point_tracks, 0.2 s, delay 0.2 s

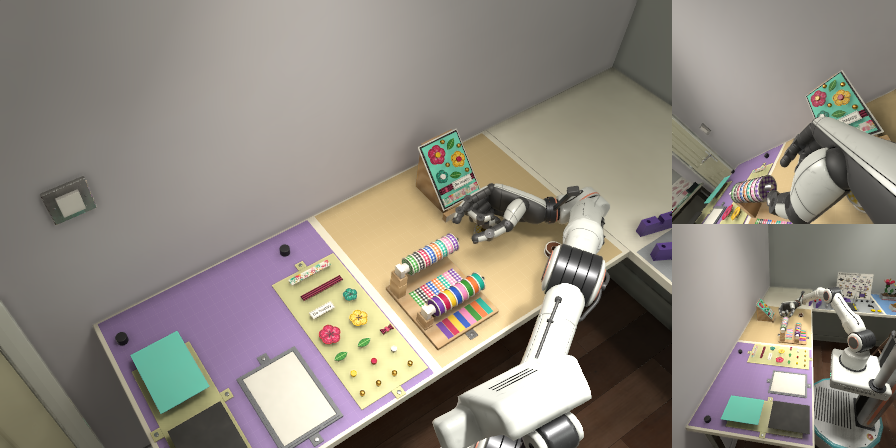R 319 7 1604, -80 56 -20, -58 -66 48, 27, tips 21 32 176, 22 100 177, 9 61 104, -14 57 93, -30 55 84. Base. Camera 2147, 0 -64 -77
0: (505.3, 198.5, 1.629)
1: (474.4, 232.5, 1.593)
2: (461.3, 219.7, 1.616)
3: (0.021, 0.032, 0.176)
4: (0.022, 0.100, 0.177)
5: (0.009, 0.061, 0.104)
6: (-0.014, 0.057, 0.093)
7: (-0.030, 0.055, 0.084)
base: (0.000, 0.000, 0.000)

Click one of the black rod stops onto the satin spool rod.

0: (493.6, 180.1, 1.621)
1: (466.3, 221.3, 1.608)
2: (452.0, 208.6, 1.623)
3: (0.022, 0.033, 0.177)
4: (0.021, 0.100, 0.178)
5: (0.009, 0.062, 0.106)
6: (-0.014, 0.057, 0.094)
7: (-0.030, 0.056, 0.085)
